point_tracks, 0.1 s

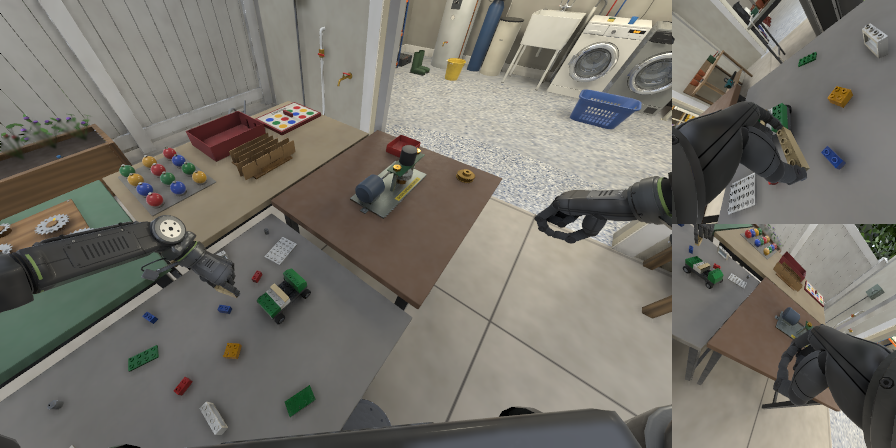R 393 21 437, 0 66 75, -63 -58 51, 0, tips 14 33 90, 17 42 91, 6 37 57, -8 35 50, -18 34 46. L -289 170 624, 0 65 76, -94 -25 22, 38, tips 14 -5 105, 13 -75 105, 6 -38 53, -8 -36 47, -18 -35 43. Base. Head -4 49. Camera 1434, 0 -66 -75
0: (605.0, 183.0, 0.347)
1: (555.2, 237.7, 0.432)
2: (543.3, 231.1, 0.442)
3: (0.014, 0.033, 0.090)
4: (0.017, 0.042, 0.091)
5: (0.006, 0.037, 0.057)
6: (-0.008, 0.035, 0.050)
7: (-0.018, 0.034, 0.046)
10: (205.7, 263.9, 0.533)
11: (215.3, 284.4, 0.630)
12: (234.1, 291.3, 0.618)
13: (0.014, -0.005, 0.105)
14: (0.013, -0.075, 0.105)
15: (0.006, -0.038, 0.053)
16: (-0.008, -0.036, 0.047)
17: (-0.018, -0.035, 0.043)
base: (0.000, 0.000, 0.000)
head: (-0.074, 0.852)

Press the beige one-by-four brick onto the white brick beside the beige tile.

0: (605.2, 182.9, 0.347)
1: (555.4, 237.7, 0.432)
2: (543.4, 231.0, 0.442)
3: (0.014, 0.035, 0.090)
4: (0.017, 0.041, 0.091)
6: (-0.009, 0.035, 0.049)
7: (-0.018, 0.034, 0.045)
10: (230.8, 266.4, 0.528)
11: (240.6, 286.3, 0.626)
12: (252.7, 294.3, 0.612)
13: (0.016, -0.039, 0.098)
14: (0.016, -0.040, 0.098)
16: (-0.008, -0.037, 0.047)
17: (-0.018, -0.034, 0.043)
